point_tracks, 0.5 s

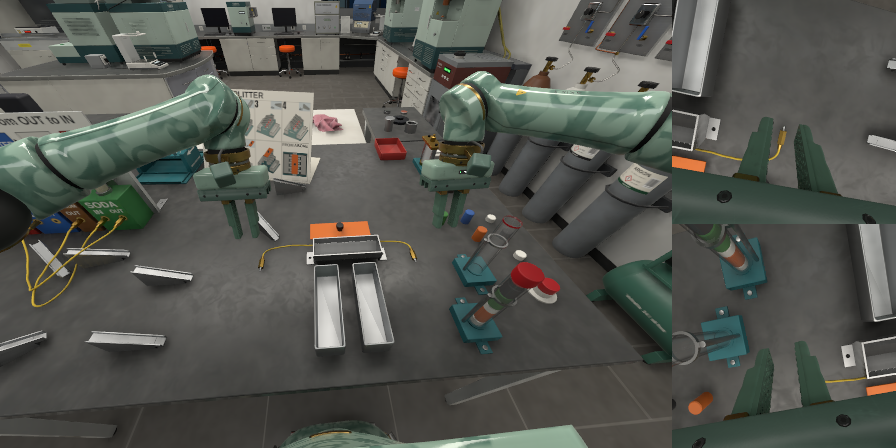R 223 -7 458, 4 89 46, -100 7 -6, 22. L -174 14 436, 3 89 46, -100 6 -5, 22. Base. Camera 493, 0 -70 -71
0: (456.8, 160.1, 0.403)
1: (454.1, 219.1, 0.459)
2: (434.3, 220.5, 0.457)
10: (230.6, 168.5, 0.381)
11: (234.6, 230.7, 0.435)
12: (256.5, 229.4, 0.437)
base: (0.000, 0.000, 0.000)

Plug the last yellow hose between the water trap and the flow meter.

0: (447.9, 167.9, 0.426)
1: (446.5, 223.1, 0.482)
2: (427.7, 224.6, 0.479)
10: (234.2, 175.8, 0.404)
11: (237.6, 233.8, 0.459)
12: (258.4, 232.6, 0.461)
base: (0.000, -0.001, 0.000)
